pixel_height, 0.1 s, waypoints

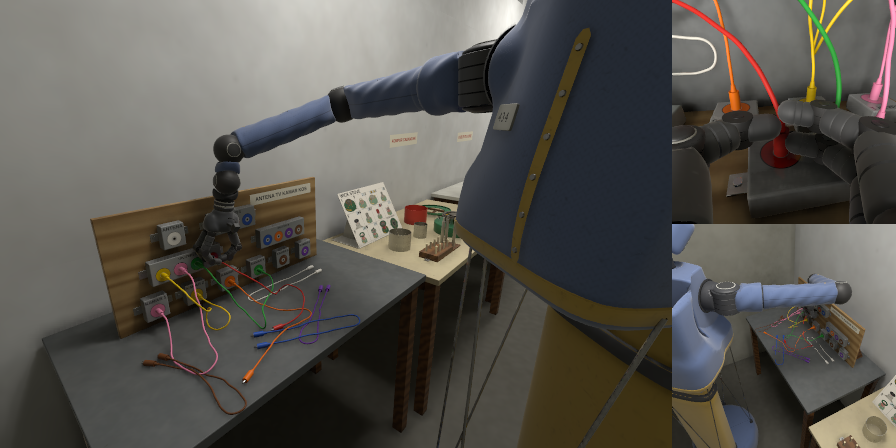R -383 448 967, -20 98 -7, -68 -19 -70, 0, tips 0 -14 159, 15 4 160, -15 12 160. Base. Camera 610, 0 31 95, 100 0 0

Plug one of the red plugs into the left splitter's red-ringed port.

R216261163500500500525t500489499i500519500m500511500 B500500500
